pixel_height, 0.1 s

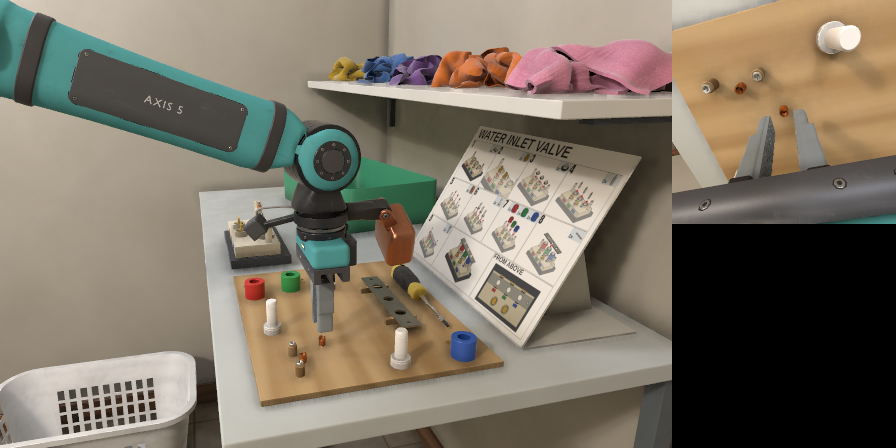R -21 325 652, 0 100 0, -26 0 96, 21. Camera 376, 0 28 96, 100 1 0

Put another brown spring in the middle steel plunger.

R321322044500500500500
